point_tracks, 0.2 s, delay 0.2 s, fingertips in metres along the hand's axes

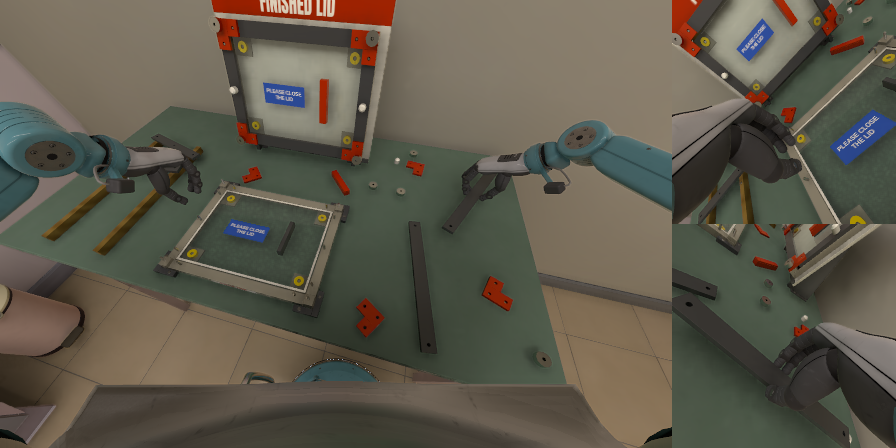R 380 -85 610, 0 57 82, -74 -55 38, 25, tips 15 26 124, 23 66 125, 7 66 125. L -323 -68 488, 0 57 82, -30 78 -55, 19, tips 15 -30 124, 24 -63 125, 7 -63 125. Base. Head 0 55. Camera 501, 0 -57 -82
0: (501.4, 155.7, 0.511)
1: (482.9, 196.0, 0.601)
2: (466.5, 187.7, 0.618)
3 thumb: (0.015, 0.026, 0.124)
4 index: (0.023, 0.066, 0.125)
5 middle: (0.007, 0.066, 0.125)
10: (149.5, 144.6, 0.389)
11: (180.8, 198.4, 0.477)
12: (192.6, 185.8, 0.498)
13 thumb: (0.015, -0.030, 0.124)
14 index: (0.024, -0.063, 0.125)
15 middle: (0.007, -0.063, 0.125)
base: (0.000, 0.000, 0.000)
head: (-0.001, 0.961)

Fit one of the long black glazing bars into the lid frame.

0: (513.0, 140.2, 0.478)
1: (488.7, 183.9, 0.571)
2: (476.8, 178.2, 0.583)
3 thumb: (0.016, 0.037, 0.121)
4 index: (0.023, 0.061, 0.124)
5 middle: (0.006, 0.061, 0.123)
10: (149.7, 144.7, 0.390)
11: (181.0, 198.4, 0.478)
12: (192.7, 185.9, 0.499)
head: (0.001, 0.961)
